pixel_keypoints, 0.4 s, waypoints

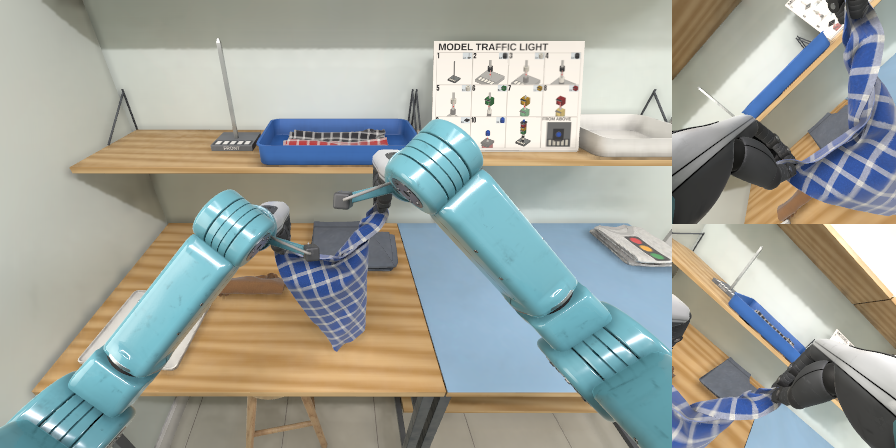R 75 -35 510, -1 54 84, 0 -84 54, 0, tips 13 41 125, 20 50 125, 4 49 125. L -101 43 564, 0 62 79, 0 79 -62, 0, tips 15 -43 123, 21 -54 125, 4 -54 124. Base. Head 0 34. Camera 1479, 0 -83 -56

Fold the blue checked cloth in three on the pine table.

R569405525548486518548472518t503517494i500490496m500496498 L434458478444529485445516485t501491496i499508497m500502499 B500500500 E501500
